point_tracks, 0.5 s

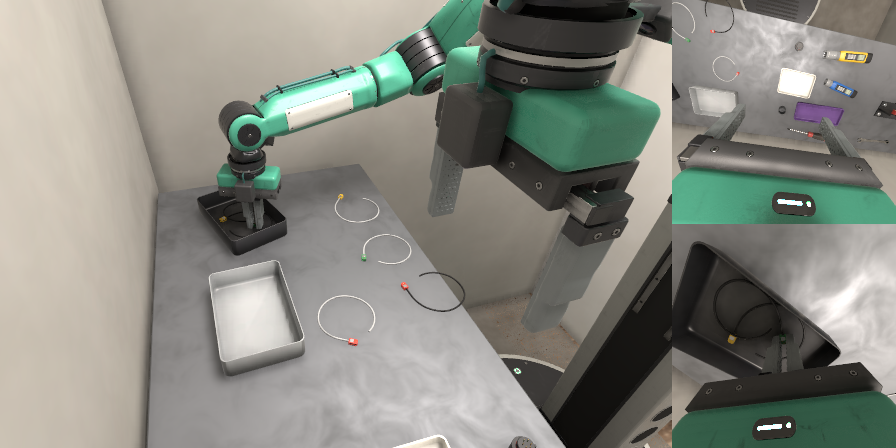R -166 -5 839, -2 79 61, 100 7 -6, 8. L 104 16 286, -1 79 61, 30 58 -75, 110. Camera 1350, 1 -79 -61
0: (247.5, 169.3, 0.766)
1: (247.3, 220.1, 0.840)
2: (260.6, 221.0, 0.838)
10: (538.0, 71.3, 0.213)
11: (549.4, 316.3, 0.237)
12: (438.6, 196.4, 0.335)

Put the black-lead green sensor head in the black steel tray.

0: (247.9, 170.1, 0.768)
1: (245.2, 220.5, 0.842)
2: (263.4, 221.8, 0.840)
10: (538.3, 71.3, 0.213)
11: (549.4, 316.3, 0.237)
12: (438.6, 196.4, 0.335)
